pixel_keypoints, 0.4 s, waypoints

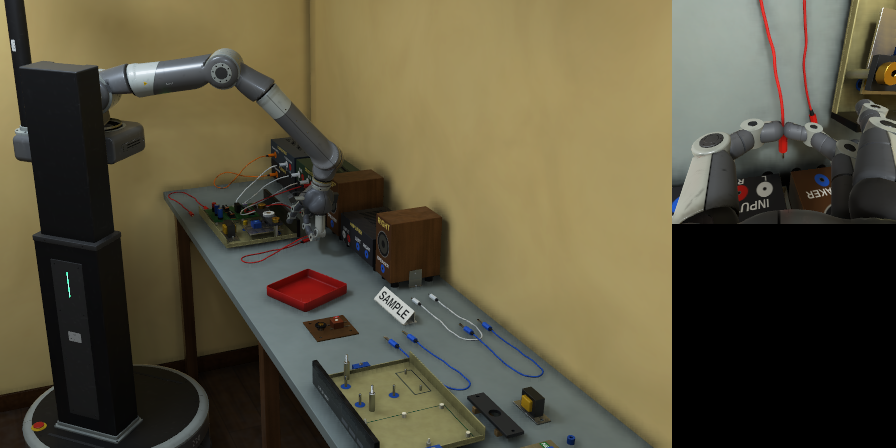R -83 36 2714, -20 85 48, -38 -52 77, 0, tips 0 -13 157, 30 101 174, 0 9 160, -30 108 170. Base. Camera 1860, 0 -93 -36

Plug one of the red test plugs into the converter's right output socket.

R483420483478474483476470483t500503498i500496502m500495497r500493503
